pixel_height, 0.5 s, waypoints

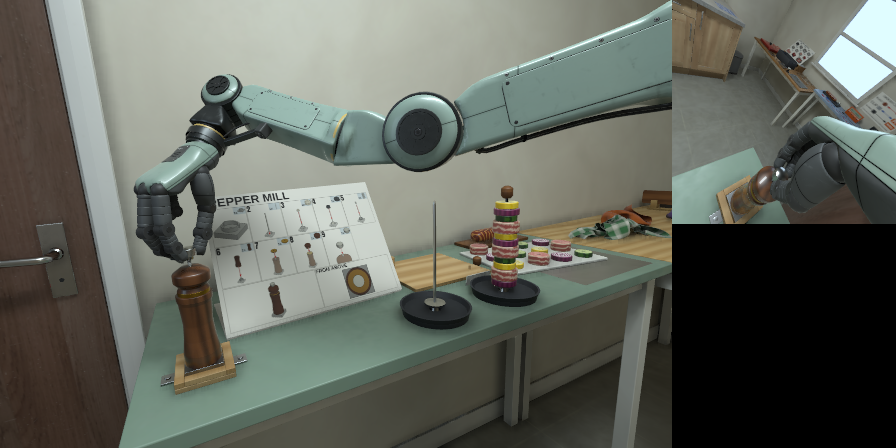R -237 115 485, 0 100 0, -57 0 -82, 15, tips 20 38 148, 31 73 150, 8 72 150, -14 52 68. Base. Camera 325, -1 19 98, 100 6 0

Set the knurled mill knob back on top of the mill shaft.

R187252200500503500485t504534486i496481492m499483492r500500499
